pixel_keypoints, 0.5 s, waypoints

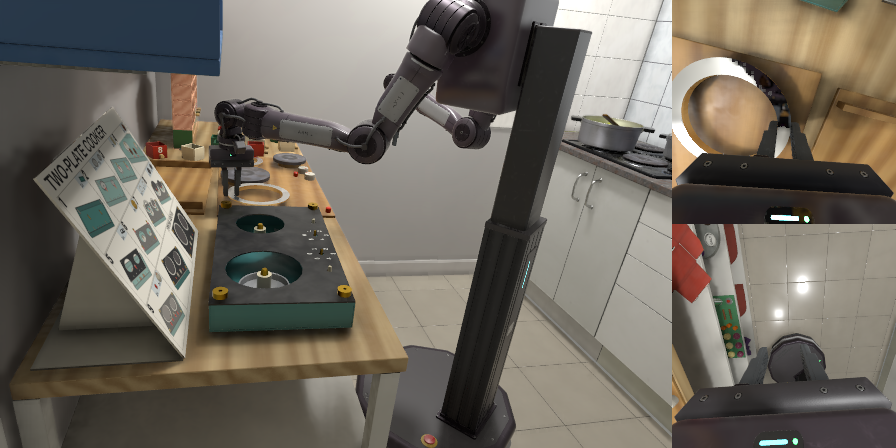R 187 -300 1735, -9 91 39, 96 -2 26, 46. L -283 -89 1282, -9 91 39, -94 6 -35, 18. Base. Camera 496, 10 -91 -40

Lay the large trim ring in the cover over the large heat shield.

R554327500541376500558377500 L395354427389425431400424429 B500500500
